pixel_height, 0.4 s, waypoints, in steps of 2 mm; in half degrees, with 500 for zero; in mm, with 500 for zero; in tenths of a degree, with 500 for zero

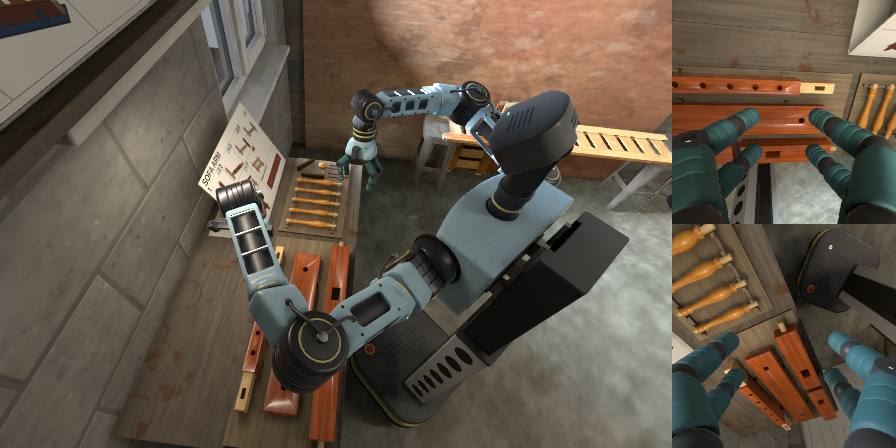R 101 684 691, -2 98 -21, 87 -8 -49, 75, tips 19 -46 131, 19 45 131, -19 45 131, -19 -45 131. L -156 681 427, 2 99 13, 5 -13 99, 40, tips 19 28 131, 19 -28 131, -19 -28 131, -19 28 131. Base. Camera 1742, 4 80 60, 100 -5 0

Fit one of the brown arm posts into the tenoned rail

R352200511492416523500t500499500i500500500m500500500r500500500 L258268511505458493505t500503500i500497500m500497500r500503500 B500500500
